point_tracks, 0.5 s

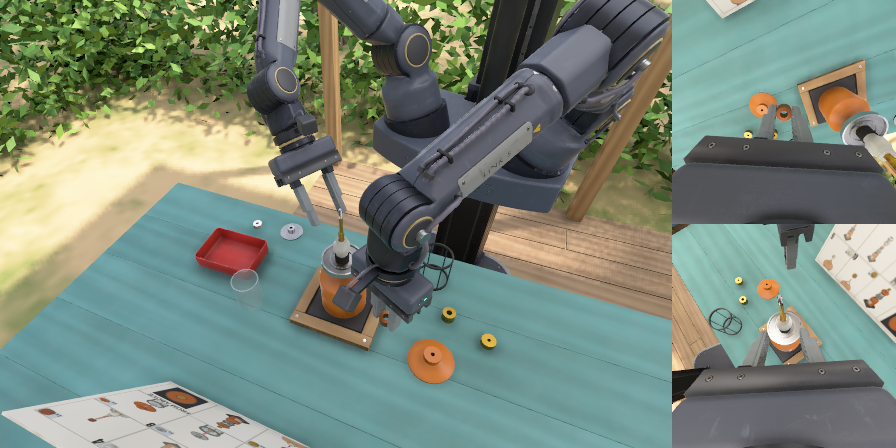R -16 -20 681, 39 90 18, -82 43 -38, 44. L 78 142 602, 4 69 72, -65 -53 55, 21. Base. Camera 710, -4 -69 -72
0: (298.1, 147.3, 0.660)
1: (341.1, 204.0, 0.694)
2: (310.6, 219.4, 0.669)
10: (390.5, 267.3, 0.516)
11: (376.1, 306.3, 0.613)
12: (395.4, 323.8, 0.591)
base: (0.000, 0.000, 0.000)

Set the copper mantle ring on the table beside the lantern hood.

0: (297.7, 147.6, 0.661)
1: (340.9, 204.2, 0.694)
2: (310.4, 219.7, 0.670)
10: (406.8, 341.2, 0.557)
11: (393.9, 366.0, 0.655)
12: (405.9, 385.6, 0.632)
